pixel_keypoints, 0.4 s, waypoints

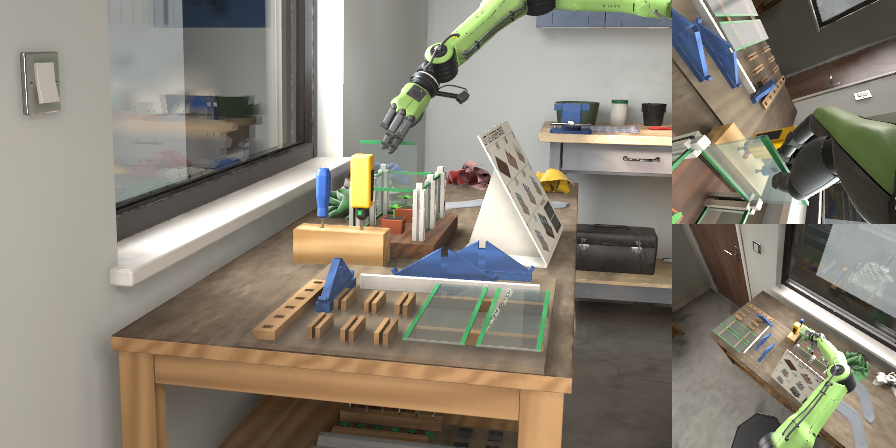R 115 -167 1966, -52 81 27, -25 16 -96, 0, tips 15 39 124, 24 53 125, 6 53 125, -10 38 61. Base. Camera 451, 0 -98 -19

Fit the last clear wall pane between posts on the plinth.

R583345505t501509497i499495498m499495498r500500500 B500500500
